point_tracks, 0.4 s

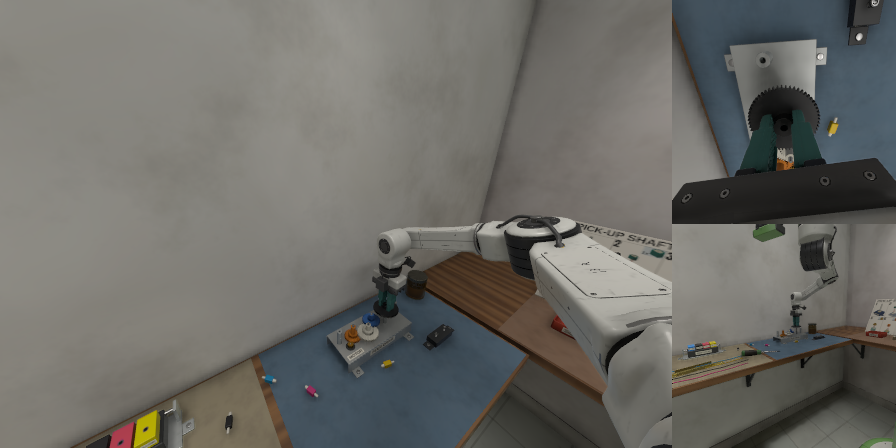R 166 264 740, 0 93 37, 65 28 -71, 21. Base. Camera 1527, 0 -93 -37
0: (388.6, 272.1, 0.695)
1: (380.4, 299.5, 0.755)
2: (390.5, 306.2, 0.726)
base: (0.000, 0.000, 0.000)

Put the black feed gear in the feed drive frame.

0: (389.9, 272.1, 0.700)
1: (384.0, 300.9, 0.752)
2: (389.1, 304.2, 0.738)
